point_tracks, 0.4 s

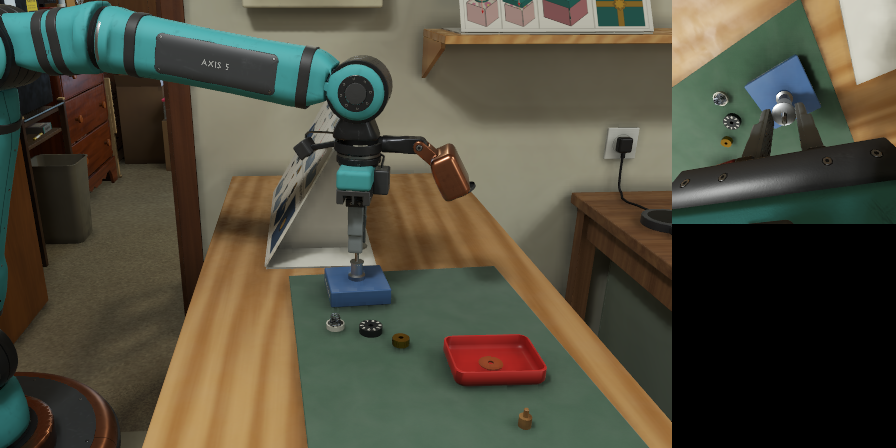R 31 24 943, -1 94 35, 16 -34 93, 28. Base. Camera 450, 0 -94 -35
0: (357.5, 161.0, 0.901)
1: (353.9, 245.0, 0.920)
2: (358.0, 233.3, 0.965)
base: (0.000, 0.000, 0.000)

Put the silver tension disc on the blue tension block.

0: (357.0, 168.6, 0.904)
1: (354.0, 251.2, 0.927)
2: (357.4, 241.2, 0.964)
